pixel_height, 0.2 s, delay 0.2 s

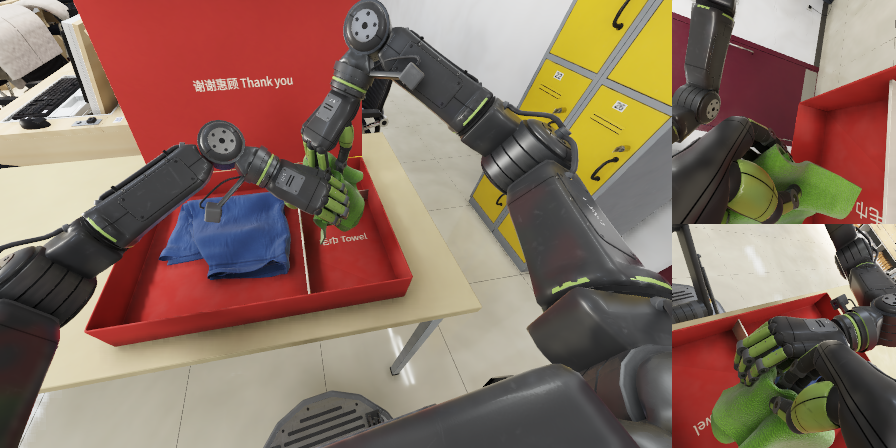R -1 309 402, 10 99 9, -76 13 -64, 2, tips 18 43 123, 19 61 127, 3 58 127, -12 49 122, -28 51 109. L -17 378 354, 43 84 33, -80 19 57, 26, tips 16 -29 123, 21 -69 125, 4 -72 125, -13 -70 122, -28 -72 109. Base. Head -16 49. Camera 523, 0 75 66, 100 0 0

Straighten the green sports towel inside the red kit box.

R335171214500500500498t503533482i500474489m502487493r500500500l500500500 L326214145500500500496t499500501i500501500m500503500r500502500l500502500 B500500500
